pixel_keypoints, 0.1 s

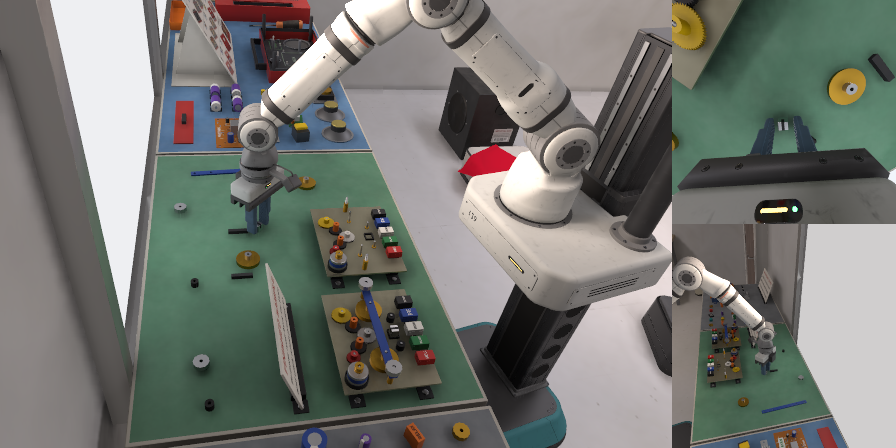R -162 -2 1104, -9 77 63, -53 50 -68, 27. Base. Camera 730, 10 -77 -63

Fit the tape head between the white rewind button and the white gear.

R422426500425494492418501509 B500500500
